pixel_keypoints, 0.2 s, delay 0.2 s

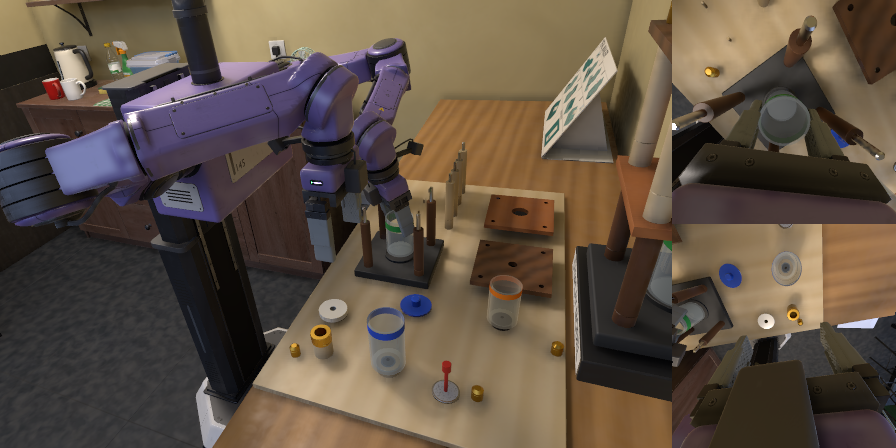R 5 13 667, 11 84 53, -39 53 -76, 94. L 134 -4 945, 33 74 58, 38 46 -80, 57. Base. Camera 627, -10 -84 -53

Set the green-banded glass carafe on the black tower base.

R493400500 L547430503571510506555487500
